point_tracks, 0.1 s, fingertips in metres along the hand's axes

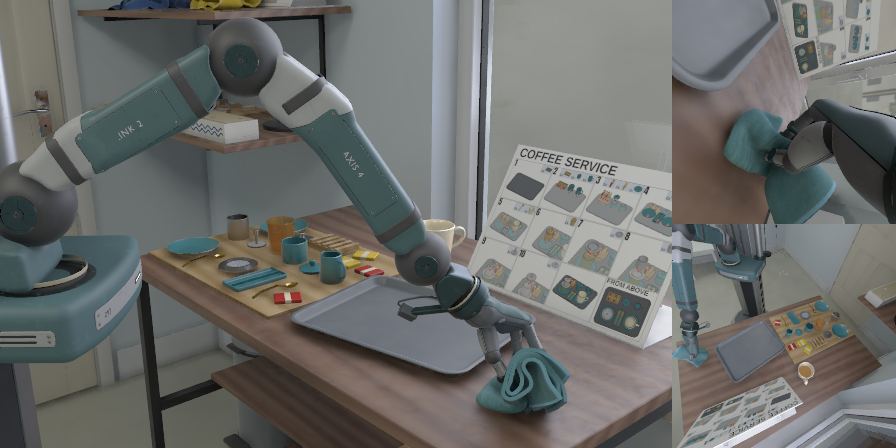R 268 224 1100, 31 94 -14, 82 -19 54, 7, tips 23 30 125, 22 52 126, 5 52 123. Base. Camera 586, -2 -96 -29
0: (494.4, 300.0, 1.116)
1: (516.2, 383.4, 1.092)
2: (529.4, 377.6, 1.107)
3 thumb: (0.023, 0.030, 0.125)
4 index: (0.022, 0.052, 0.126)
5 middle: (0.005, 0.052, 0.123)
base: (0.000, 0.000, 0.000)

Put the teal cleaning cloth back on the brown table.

0: (494.3, 299.8, 1.117)
1: (515.4, 383.3, 1.092)
2: (529.9, 377.0, 1.109)
3 thumb: (0.016, 0.027, 0.123)
4 index: (0.021, 0.065, 0.126)
5 middle: (0.004, 0.069, 0.125)
